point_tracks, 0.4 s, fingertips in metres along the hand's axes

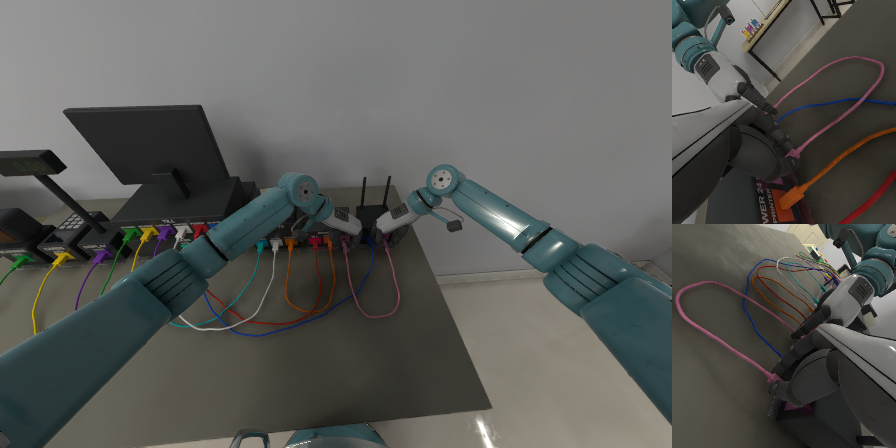R 138 57 616, 0 67 74, -100 6 -6, 6, tips 15 35 124, 22 56 125, 4 57 125. L 25 63 609, 0 67 74, -100 6 -5, 6, tips 15 -36 124, 21 -57 125, 4 -56 125. Base. Head 0 46. Camera 519, 0 -70 -72
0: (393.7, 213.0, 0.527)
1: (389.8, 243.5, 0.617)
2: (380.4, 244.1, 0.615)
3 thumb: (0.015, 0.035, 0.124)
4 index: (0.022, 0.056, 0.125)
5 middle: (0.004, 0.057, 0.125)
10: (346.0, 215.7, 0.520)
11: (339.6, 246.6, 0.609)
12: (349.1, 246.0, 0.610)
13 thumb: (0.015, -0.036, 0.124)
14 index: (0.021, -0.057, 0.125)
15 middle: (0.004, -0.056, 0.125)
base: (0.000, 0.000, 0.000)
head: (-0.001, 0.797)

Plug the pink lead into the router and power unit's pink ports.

0: (394.5, 211.6, 0.529)
1: (388.8, 242.0, 0.619)
2: (381.6, 242.3, 0.618)
3 thumb: (0.017, 0.053, 0.118)
4 index: (0.021, 0.045, 0.121)
5 middle: (0.005, 0.050, 0.122)
10: (345.4, 213.7, 0.524)
11: (340.9, 245.0, 0.612)
12: (348.2, 244.7, 0.612)
13 thumb: (0.016, -0.053, 0.118)
14 index: (0.020, -0.047, 0.121)
15 middle: (0.004, -0.050, 0.122)
head: (0.001, 0.797)
